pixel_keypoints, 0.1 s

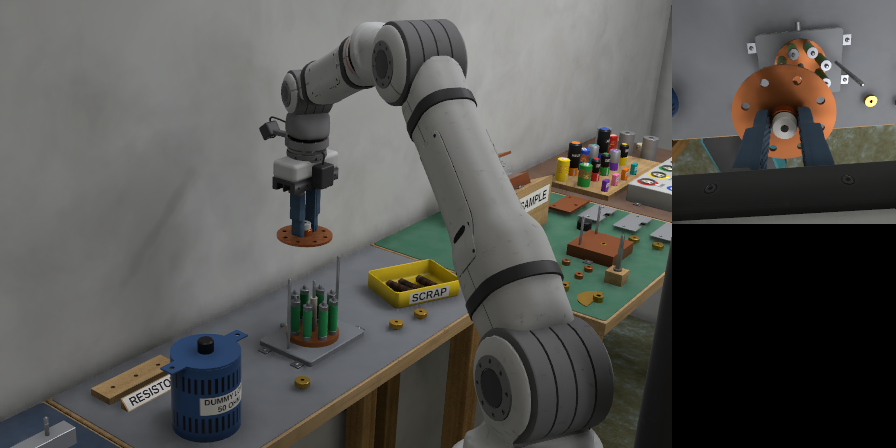R -51 3 1559, -4 93 37, 62 -27 74, 23. Camera 1603, 4 -93 -37

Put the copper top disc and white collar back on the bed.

R479414518471520521482512514
